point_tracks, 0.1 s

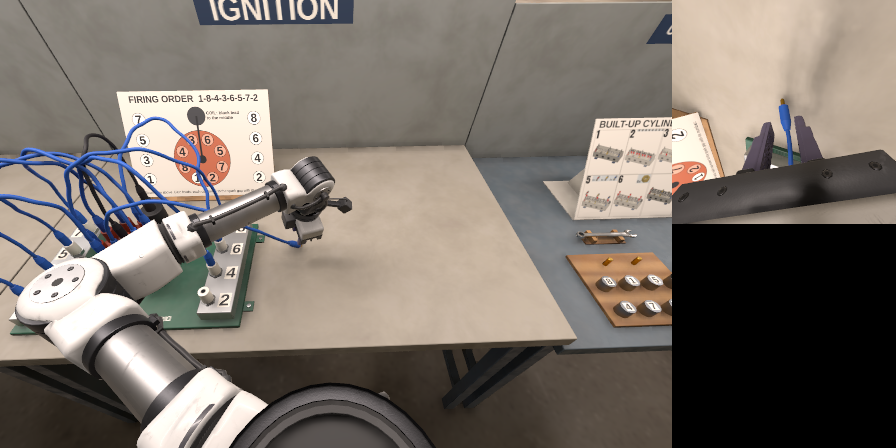R -88 24 733, -20 46 87, 36 86 -37, 28. Base. Head -2 47. Camera 634, 0 -68 -73
0: (304.2, 208.0, 0.629)
1: (295.3, 224.4, 0.741)
2: (301.7, 241.6, 0.724)
base: (0.000, 0.000, 0.000)
head: (-0.029, 0.821)

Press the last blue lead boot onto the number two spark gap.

0: (304.8, 214.1, 0.654)
1: (296.1, 229.0, 0.766)
2: (302.2, 245.7, 0.749)
